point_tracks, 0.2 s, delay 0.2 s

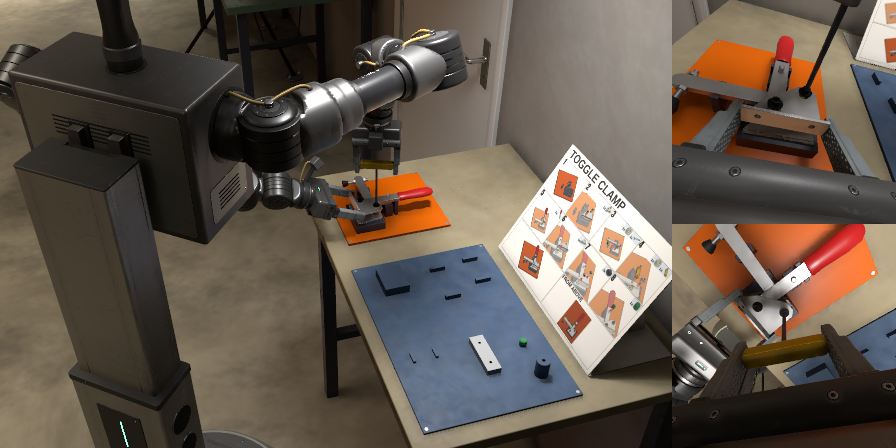R 96 -132 1863, 2 78 62, 99 6 -11, 79. L 45 -48 1940, 89 15 43, 27 59 -76, 85. Camera 2086, -2 -79 -62
0: (376.1, 123.0, 1.789)
1: (354.6, 165.9, 1.868)
2: (396.6, 167.9, 1.858)
10: (309.3, 195.3, 1.888)
11: (359.6, 216.0, 1.900)
12: (347.4, 191.4, 1.979)

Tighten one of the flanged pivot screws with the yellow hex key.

0: (375.7, 123.0, 1.789)
1: (365.9, 159.1, 1.891)
2: (385.2, 174.8, 1.837)
10: (309.1, 195.3, 1.888)
11: (359.2, 215.3, 1.902)
12: (347.4, 191.9, 1.978)
